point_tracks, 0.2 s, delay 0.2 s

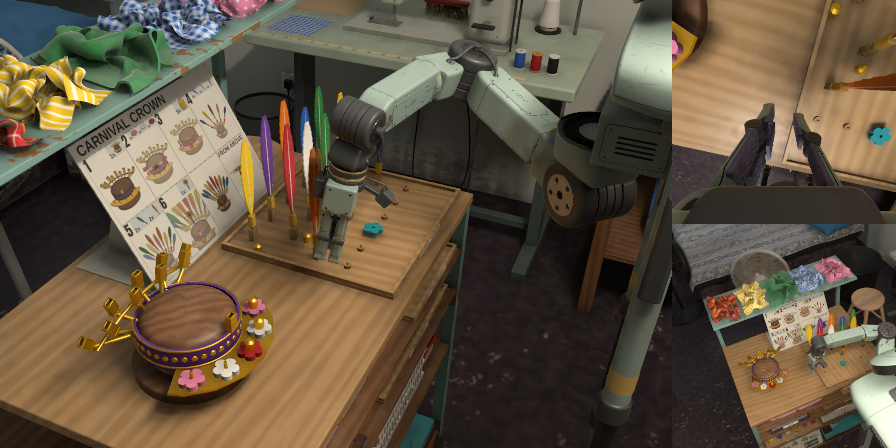R -10 39 1338, -18 80 57, 20 -53 82, 24. Base. Camera 874, 1 -83 -56
0: (342.2, 188.1, 1.270)
1: (326.8, 252.1, 1.320)
2: (332.0, 238.2, 1.356)
base: (0.000, 0.000, 0.000)

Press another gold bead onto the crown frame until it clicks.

0: (358.2, 167.9, 1.371)
1: (341.1, 229.8, 1.410)
2: (343.1, 218.7, 1.449)
